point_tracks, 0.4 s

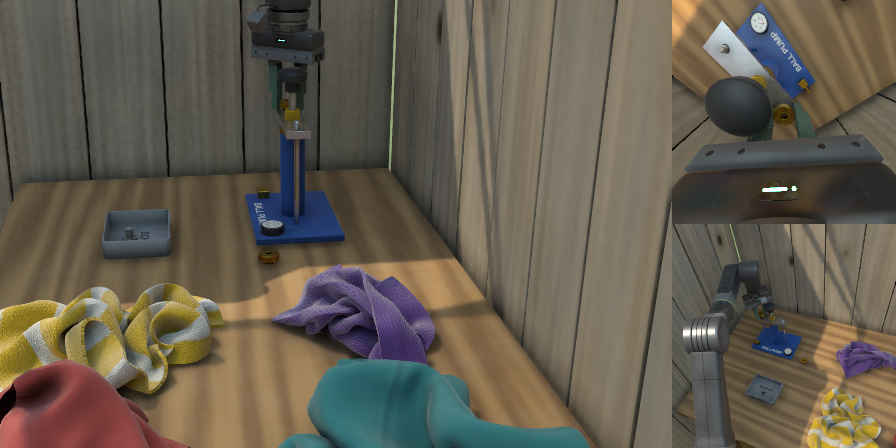R -79 -199 1558, -2 93 36, -91 -17 38, 29. Base. Camera 575, 2 -93 -37
0: (286.8, 28.5, 1.514)
1: (299.9, 103.8, 1.549)
2: (273.6, 100.2, 1.567)
base: (0.000, 0.000, 0.000)

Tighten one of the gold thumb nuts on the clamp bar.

0: (288.6, 28.4, 1.515)
1: (306.3, 103.8, 1.549)
2: (271.5, 99.9, 1.569)
